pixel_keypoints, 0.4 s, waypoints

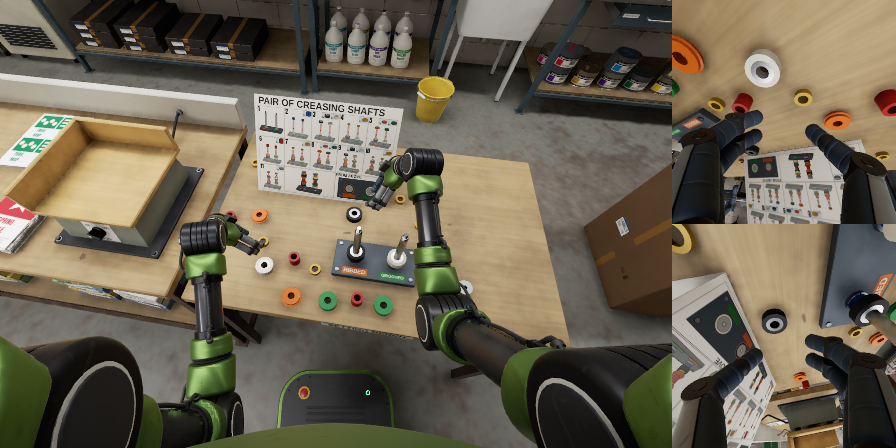R 113 -83 896, -44 49 76, -19 77 -60, 46, tips 0 -32 145, 12 31 146, -12 31 147. L -241 42 846, 36 24 90, -70 -57 43, 47, tips 0 33 146, 12 -31 146, -12 -31 146. Base. Head 0 58. Camera 857, 0 -52 -85

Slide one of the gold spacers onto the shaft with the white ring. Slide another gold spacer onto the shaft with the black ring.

R548409507528435509525461503t500500500i500500500m500500500 L323490509349496511364517514t500500499i500500500m500500500 B500500500
